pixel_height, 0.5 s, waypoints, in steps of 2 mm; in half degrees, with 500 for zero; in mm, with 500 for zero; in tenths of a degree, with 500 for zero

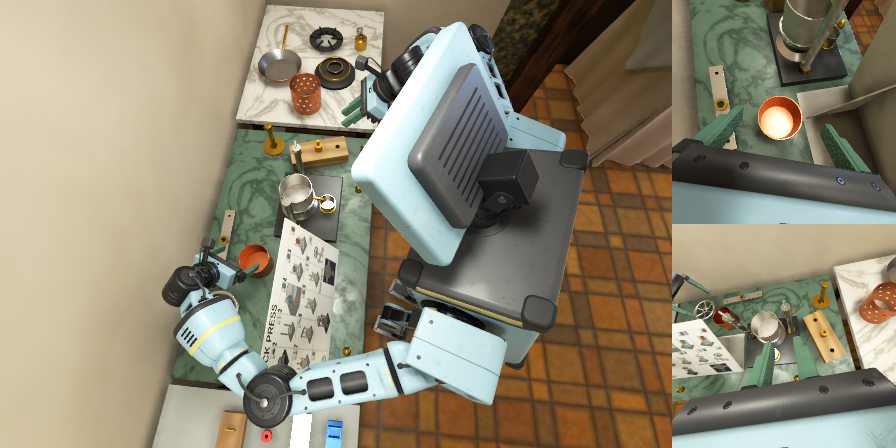R 27 652 572, -67 74 1, 2 0 100, 27. L -286 857 240, 30 79 54, 88 -1 -48, 108. Base. Camera 1801, 0 93 37, 100 0 0

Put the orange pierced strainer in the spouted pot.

R346116575 L236259467500503500500 B500500500
